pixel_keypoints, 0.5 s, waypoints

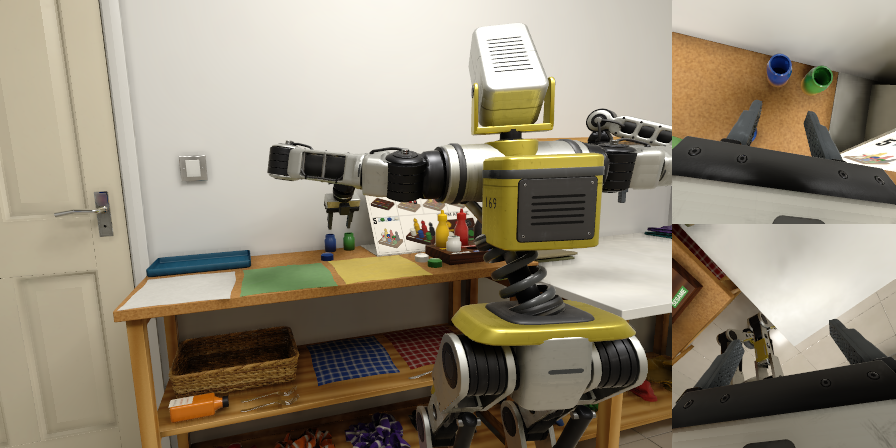R 720 -70 1019, 4 99 15, 98 0 -22, 110. L 11 3 1283, -9 77 63, 97 -7 23, 55. Base. Camera 301, -4 -99 -15

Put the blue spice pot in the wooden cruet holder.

R761395500 L498474551504512548485514548 B500500500
